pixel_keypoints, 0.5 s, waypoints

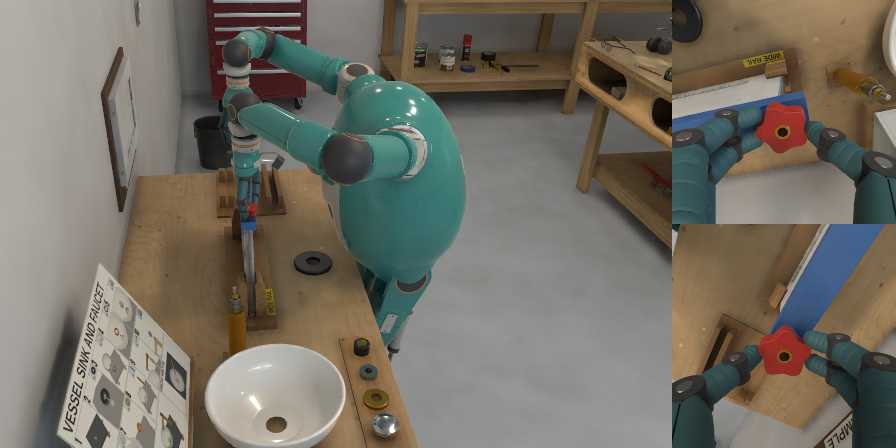R -264 -239 1834, -3 86 51, -74 32 -59, 35, tips 0 -27 145, 12 24 146, -12 26 147. L -201 -39 1505, -5 86 51, -10 51 -86, 35, tips 0 26 145, 12 -26 146, -12 -25 146. Base. Camera 1069, 3 -86 -51

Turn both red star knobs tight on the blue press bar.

R402307499410372487398367512t500509498i500495499m500492498 L409401500402473513420471489t500487496i500512497m500509498 B501501500
